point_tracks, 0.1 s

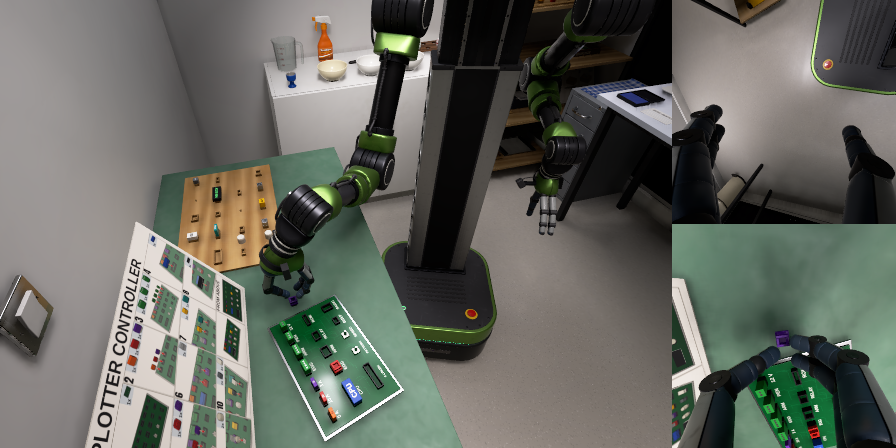R -100 153 857, 9 71 70, 94 -29 18, 10, tips 0 -13 142, 12 15 144, -12 15 144. L 604 -11 1140, -1 93 38, 15 -37 92, 126, tips 0 75 145, 12 -74 147, -12 -74 147. Base. Camera 1594, -4 -72 -69
0: (280.4, 256.5, 0.773)
1: (283.9, 293.0, 0.854)
2: (296.8, 288.7, 0.860)
3: (0.000, -0.013, 0.142)
4: (0.012, 0.015, 0.144)
5: (-0.012, 0.015, 0.144)
10: (545.6, 180.5, 1.094)
11: (529.0, 210.9, 1.207)
12: (545.6, 228.8, 1.073)
13: (0.000, 0.075, 0.145)
14: (0.012, -0.074, 0.147)
15: (-0.012, -0.074, 0.147)
base: (0.000, 0.000, 0.000)

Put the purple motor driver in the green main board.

0: (281.8, 257.8, 0.776)
1: (280.9, 295.6, 0.855)
2: (300.7, 288.9, 0.864)
3: (0.000, -0.022, 0.145)
4: (0.012, 0.022, 0.146)
5: (-0.012, 0.022, 0.146)
10: (545.4, 180.7, 1.094)
11: (528.8, 211.0, 1.206)
12: (545.4, 229.0, 1.073)
